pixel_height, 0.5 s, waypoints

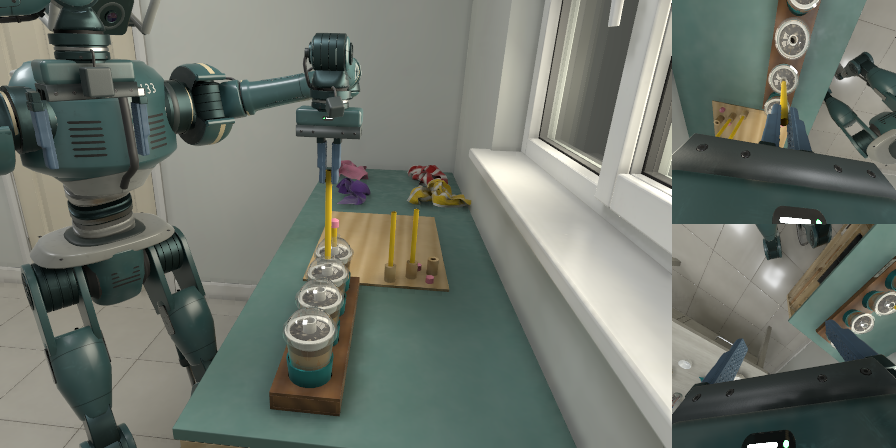R -325 139 625, 0 100 0, 70 0 72, 110. L -10 216 802, -1 100 0, -99 -1 13, 11. Base. Camera 530, 1 36 93, 100 -1 0

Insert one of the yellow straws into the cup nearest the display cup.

L328212243500500500489 B500500500
